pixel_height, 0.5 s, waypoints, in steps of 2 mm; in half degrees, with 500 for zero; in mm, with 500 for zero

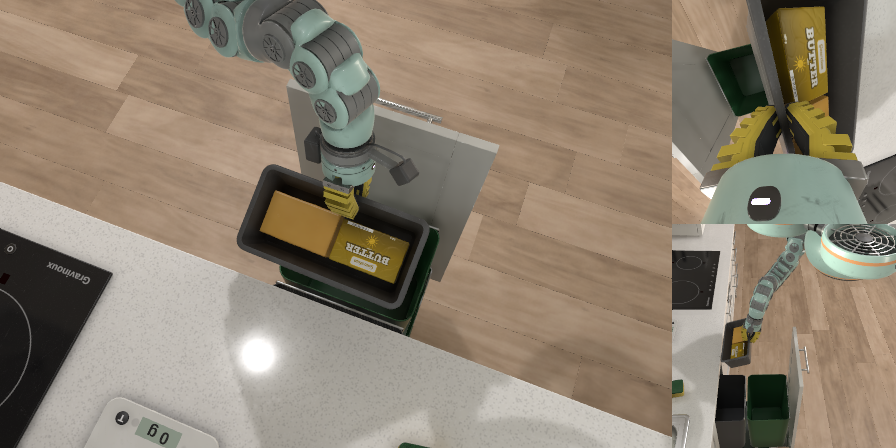R -1 773 360, 2 96 -27, -43 -24 -87, 3. Camera 1775, -3 92 39, 100 3 0

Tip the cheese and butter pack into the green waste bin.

R359190484536513481497
